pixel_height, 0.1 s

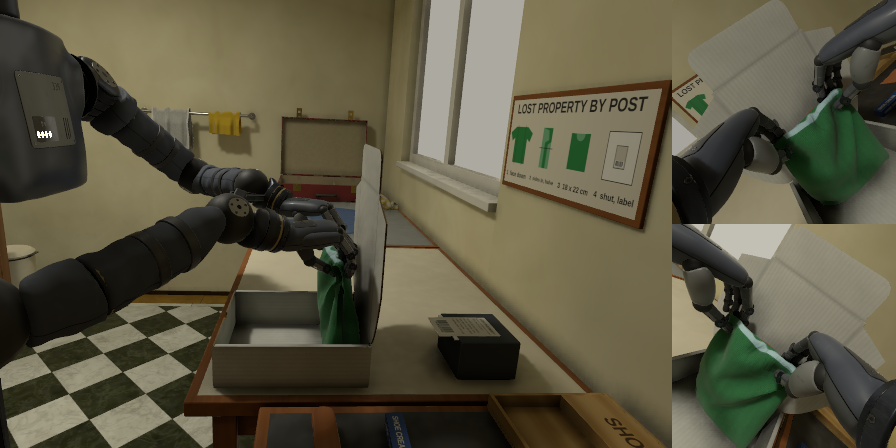R 12 256 721, 45 85 28, 77 -53 37, 3, tips 19 44 121, 20 63 126, 4 61 125, -12 56 122, -27 57 109. L 1 255 844, 48 85 -21, -81 53 25, 1, tips 17 -44 121, 19 -62 126, 3 -59 126, -12 -53 122, -28 -56 109. Base. Camera 442, 1 23 97, 100 -5 0

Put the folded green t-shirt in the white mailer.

R325275177499499502497t501521489i500480492m500492497r500500500l500500500 L321254176501501502499t502477488i501519493m501509496r500500500l500500500 B500500500
